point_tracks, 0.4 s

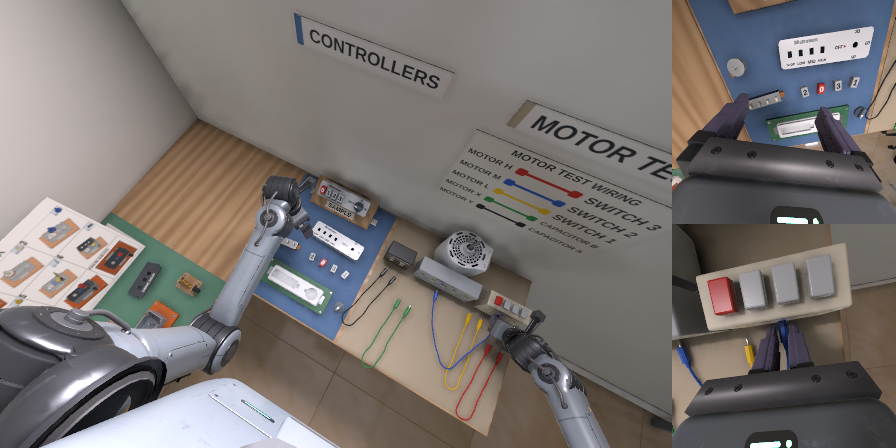R 516 313 854, 21 -2 98, 87 45 -18, 17. L -117 -4 837, 6 36 93, 64 70 -32, 94. Base. Camera 960, 0 -36 -93
0: (512.9, 337.4, 0.736)
1: (490.8, 317.8, 0.857)
2: (502.1, 323.8, 0.850)
10: (289.1, 205.6, 0.725)
11: (308.8, 234.8, 0.819)
12: (287.1, 209.4, 0.855)
base: (0.000, 0.000, 0.000)

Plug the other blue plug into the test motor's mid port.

0: (514.6, 338.8, 0.725)
1: (490.6, 318.1, 0.846)
2: (504.8, 325.6, 0.838)
10: (289.1, 205.6, 0.725)
11: (308.8, 234.8, 0.818)
12: (287.1, 209.4, 0.855)
